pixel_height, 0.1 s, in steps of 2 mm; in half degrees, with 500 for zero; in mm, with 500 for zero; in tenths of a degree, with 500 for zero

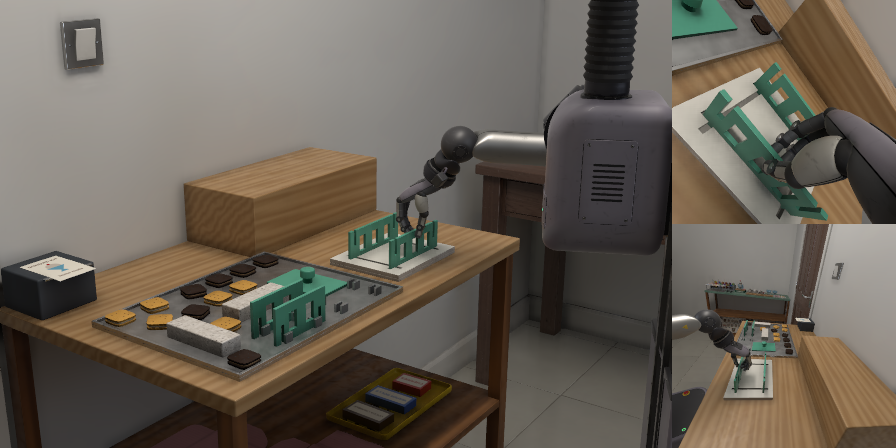R 149 555 1720, 4 100 -7, -84 8 53, 4, tips 13 31 105, 19 49 104, 2 47 102, -11 59 102. Base. Camera 1421, 0 30 95, 100 1 0

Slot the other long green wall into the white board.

R413230434500500500512t500491499i500508500m499509501r500507500 B500500500
